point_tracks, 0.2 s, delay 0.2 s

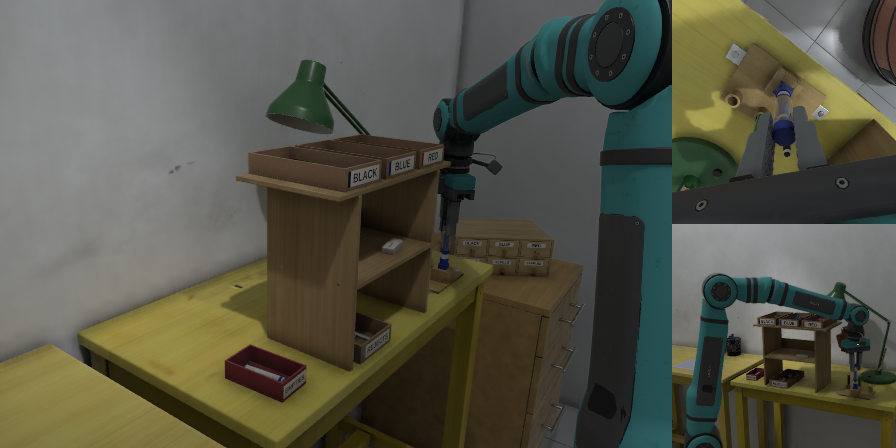R 236 8 1132, -4 96 29, 24 29 -93, 18. Camera 451, 4 -96 -29
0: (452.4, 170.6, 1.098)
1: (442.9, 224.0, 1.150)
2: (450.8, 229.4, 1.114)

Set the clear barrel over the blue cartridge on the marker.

0: (452.2, 176.4, 1.100)
1: (447.7, 230.1, 1.149)
2: (445.3, 234.3, 1.120)
